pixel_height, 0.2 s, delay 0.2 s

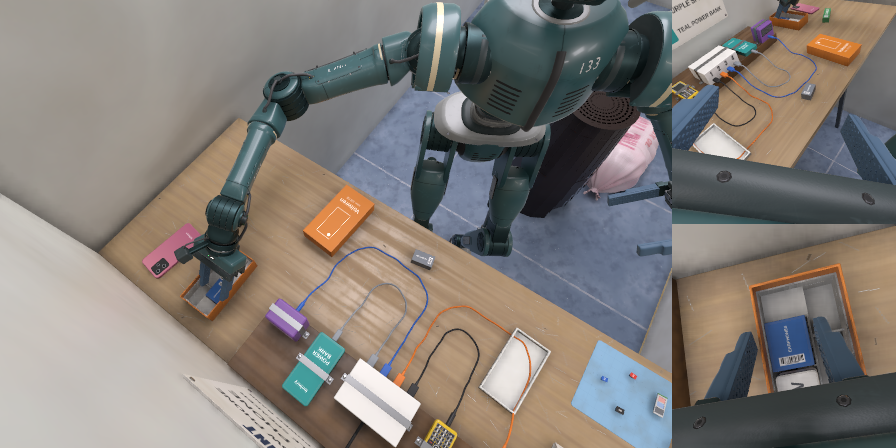R -313 835 253, -32 82 -47, -82 1 57, 52. L 471 604 287, -93 37 -4, 9 34 94, 110. Base. Camera 891, -4 90 44, 100 4 0

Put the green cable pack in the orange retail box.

R211279079500516500489
